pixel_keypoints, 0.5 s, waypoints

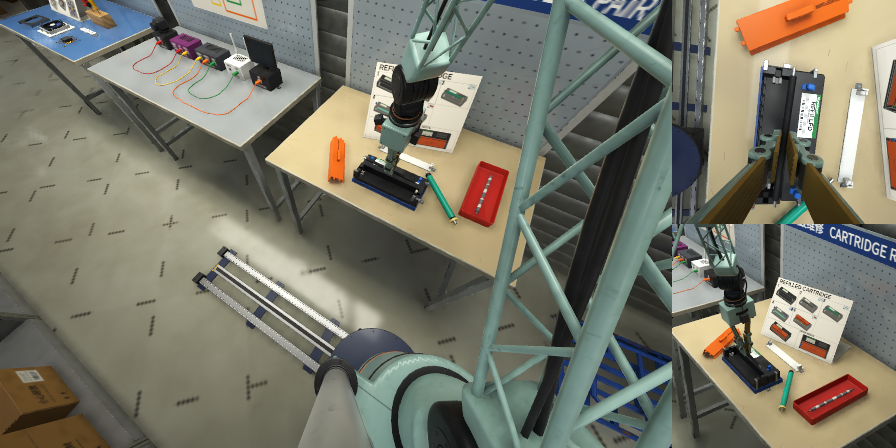R 208 -216 851, 6 37 93, 55 -79 27, 11. Camera 760, 0 -48 -88

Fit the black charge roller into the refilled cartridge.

R557398525550430523553426520
